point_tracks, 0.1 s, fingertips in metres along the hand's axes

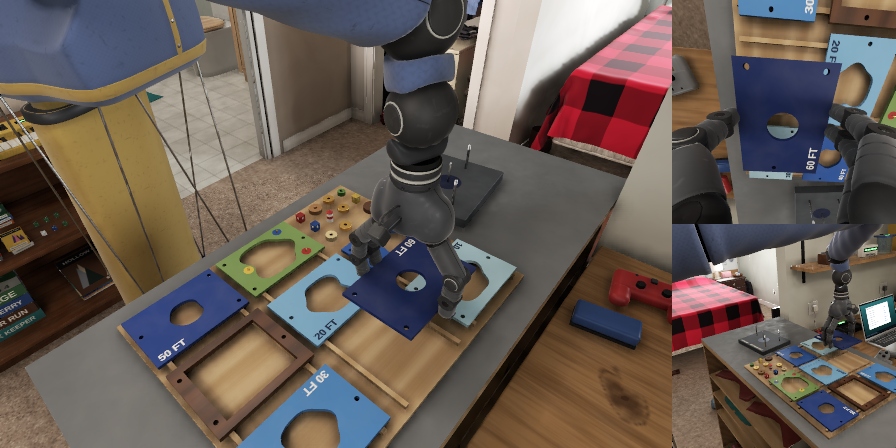R 101 83 625, 4 77 63, -74 -40 54, 113, tips 0 -69 177, 15 67 178, -15 67 178. Camera 1438, -4 -78 -63
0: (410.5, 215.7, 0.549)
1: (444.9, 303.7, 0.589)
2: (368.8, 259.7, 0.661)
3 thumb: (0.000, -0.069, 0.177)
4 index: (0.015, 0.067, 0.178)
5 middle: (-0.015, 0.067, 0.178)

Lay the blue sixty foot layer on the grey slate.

0: (421.0, 187.9, 0.588)
1: (448.2, 269.7, 0.633)
2: (383.0, 235.9, 0.696)
3 thumb: (0.000, -0.036, 0.176)
4 index: (0.015, 0.040, 0.178)
5 middle: (-0.015, 0.039, 0.178)
